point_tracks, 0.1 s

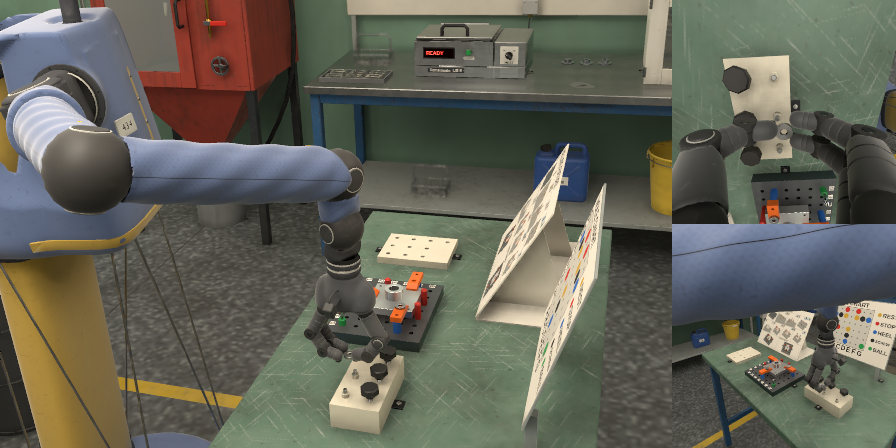R 23 245 1506, 5 91 42, -90 -13 40, 13, tips 0 -19 158, 15 16 159, -15 18 160. Base. Camera 945, -6 -91 -42
0: (344.6, 299.4, 1.456)
1: (355.9, 357.8, 1.499)
2: (339.5, 354.2, 1.513)
3: (0.000, -0.019, 0.158)
4: (0.015, 0.016, 0.159)
5: (-0.015, 0.018, 0.160)
base: (0.000, 0.000, 0.000)

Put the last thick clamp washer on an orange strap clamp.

0: (354.7, 283.7, 1.493)
1: (364.4, 341.1, 1.537)
2: (350.3, 337.9, 1.549)
3: (0.000, -0.016, 0.157)
4: (0.015, 0.015, 0.159)
5: (-0.015, 0.015, 0.159)
